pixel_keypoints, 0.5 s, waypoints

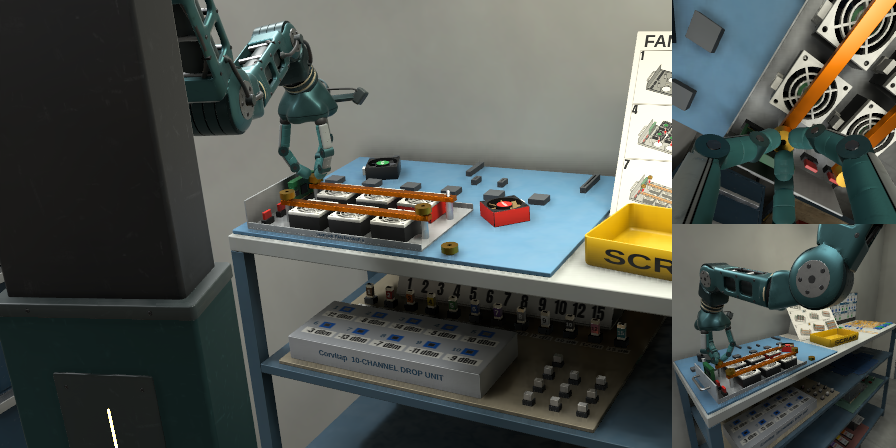R -36 -93 1664, 11 93 34, -47 35 -81, 11, tips 0 -12 150, 12 7 150, -13 8 150. Base. Camera 1444, -11 -93 -35

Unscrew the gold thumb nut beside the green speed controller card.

R470318501489411506468426496t500485503i511506503m488507503 B500500500
